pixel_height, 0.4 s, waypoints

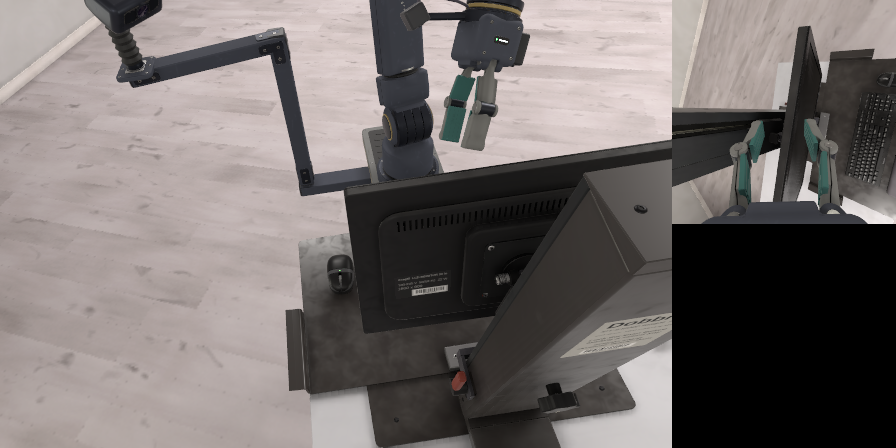R 114 385 482, -27 81 -52, -26 45 85, 52. Camera 959, -8 74 67, 99 11 0

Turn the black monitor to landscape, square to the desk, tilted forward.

R453118584476483485500
